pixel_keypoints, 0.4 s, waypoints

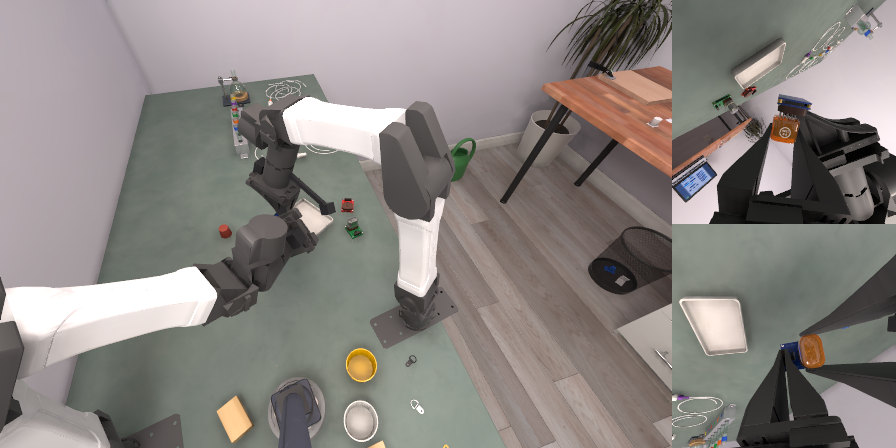R -118 -16 676, -32 61 72, -42 59 -69, 4. L -114 2 641, 26 -52 82, -51 -79 -34, 30. Camera 640, 0 -63 -78

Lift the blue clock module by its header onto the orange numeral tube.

R461433500451486497448491504 L422548499442487500453508495
